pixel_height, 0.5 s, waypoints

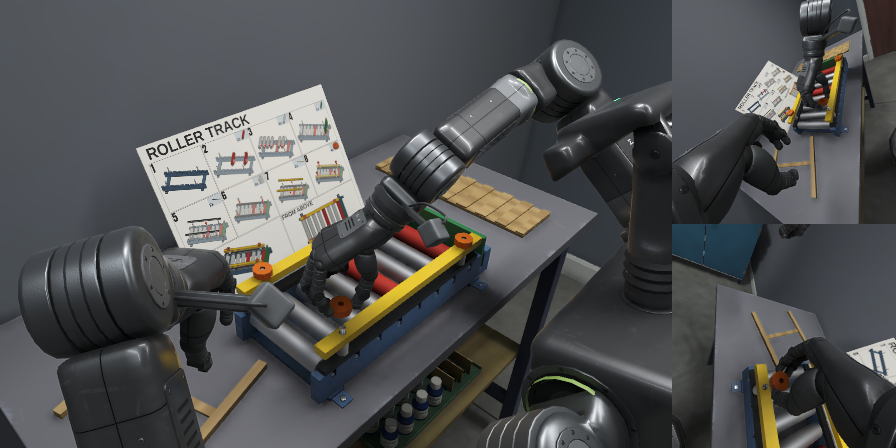R 18 531 586, 0 100 0, -99 0 -15, 24, tips 14 26 124, 24 65 125, 6 66 125, -10 43 56, -22 42 51. L -114 412 404, 1 99 17, -8 17 -98, 38, tips 15 -20 124, 24 -73 125, 6 -73 125, -10 -40 66, -22 -39 60. Base. Camera 693, 1 56 83, 100 -2 0

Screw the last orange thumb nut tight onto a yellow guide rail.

R340302161500500500486t501510498i499494498m500497499r499500500l501499501 L210335281500500500499t501500500i499500500m500501500r500500500l501500499 B500500500
